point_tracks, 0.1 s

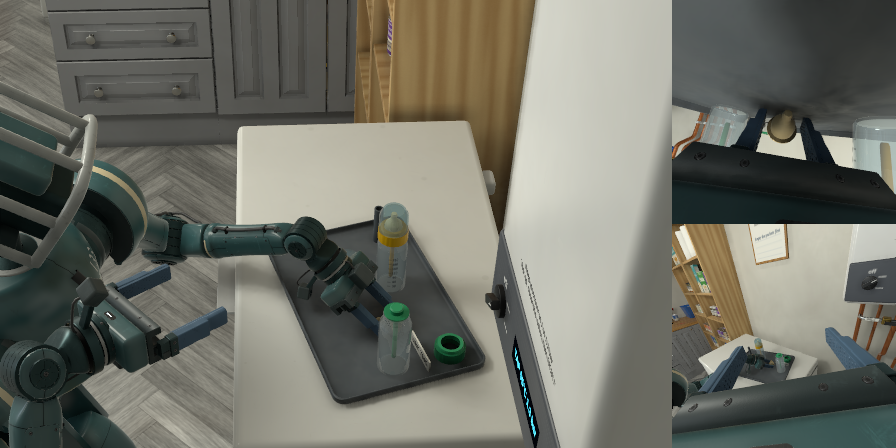R -180 88 1356, 76 -36 54, 65 40 -64, 110. L 91 171 1987, 69 70 18, 43 -60 68, 48. Base. Camera 1443, 1 -76 -65
0: (101.5, 336.1, 1.291)
1: (157.8, 272.2, 1.398)
2: (218.5, 319.1, 1.314)
10: (339.1, 272.2, 1.966)
11: (393.2, 306.2, 2.010)
12: (378.0, 331.3, 1.964)
base: (0.000, 0.000, 0.000)

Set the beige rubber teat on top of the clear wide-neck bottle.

0: (101.8, 336.2, 1.291)
1: (158.0, 272.2, 1.398)
2: (218.7, 319.1, 1.315)
10: (339.1, 272.6, 1.966)
11: (390.8, 310.4, 2.004)
12: (380.4, 327.7, 1.972)
